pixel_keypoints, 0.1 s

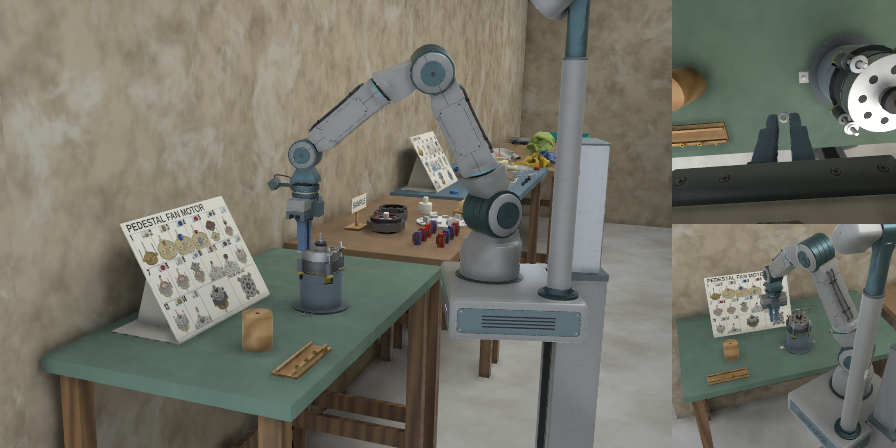R -77 52 1868, -2 98 20, 38 -18 91, 12. Base. Camera 1450, 1 -98 -21

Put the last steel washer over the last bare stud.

R467444528465517530468514526 B500500500
